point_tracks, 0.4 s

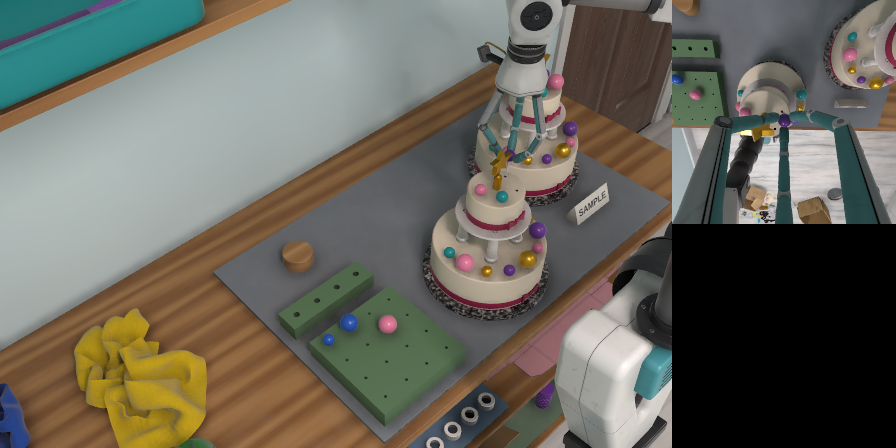R 312 -128 1328, 4 71 71, 98 -17 11, 16, tips 0 -14 199, 14 8 200, -12 7 200. Camera 1158, -4 -70 -71
0: (517.7, 96.4, 1.243)
1: (499.4, 153.4, 1.326)
2: (518.6, 150.1, 1.330)
3: (0.000, -0.014, 0.199)
4: (0.014, 0.008, 0.200)
5: (-0.012, 0.007, 0.200)

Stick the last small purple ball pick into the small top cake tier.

0: (515.7, 104.0, 1.250)
1: (501.4, 159.6, 1.333)
2: (512.8, 157.6, 1.336)
3: (0.000, -0.010, 0.198)
4: (0.008, 0.004, 0.198)
5: (-0.007, 0.004, 0.198)
